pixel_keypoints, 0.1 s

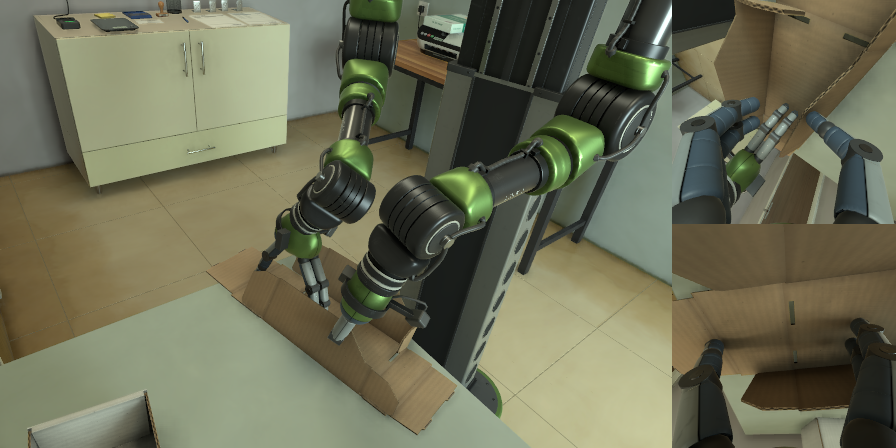R -85 120 843, -20 88 43, 74 42 -53, 126, tips 0 -78 144, 12 78 144, -12 76 145. L 25 131 721, -16 39 91, -54 74 -41, 51, tips 0 34 145, 12 -34 147, -12 -34 147. Base. Camera 592, 9 -83 -56

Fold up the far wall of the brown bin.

R462524506426575512481640517t500501500i500499501m500500500 L535635420504692432525630433t500498500i500501500m500501500 B500500500
